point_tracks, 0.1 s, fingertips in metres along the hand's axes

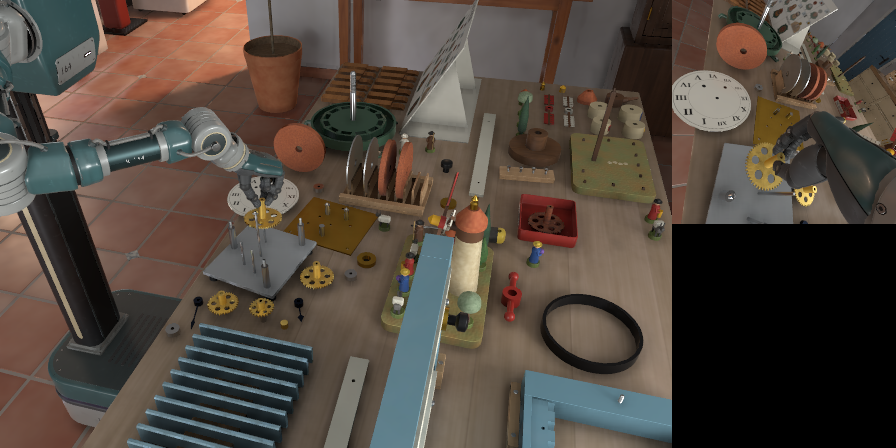R -149 -50 1178, 1 79 62, 76 -41 50, 5, tips 15 35 124, 25 55 126, 7 55 125, -10 42 56, -22 41 51. Base. Camera 1622, -2 -79 -62
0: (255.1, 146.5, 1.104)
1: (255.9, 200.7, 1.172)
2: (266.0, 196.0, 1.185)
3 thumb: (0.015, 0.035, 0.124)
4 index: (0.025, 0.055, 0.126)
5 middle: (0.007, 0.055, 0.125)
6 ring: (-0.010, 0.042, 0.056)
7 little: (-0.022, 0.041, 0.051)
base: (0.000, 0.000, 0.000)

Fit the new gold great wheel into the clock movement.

0: (255.3, 149.0, 1.107)
1: (257.3, 202.4, 1.176)
2: (265.5, 198.6, 1.186)
3 thumb: (0.015, 0.043, 0.121)
4 index: (0.023, 0.050, 0.124)
5 middle: (0.006, 0.051, 0.123)
6 ring: (-0.010, 0.043, 0.056)
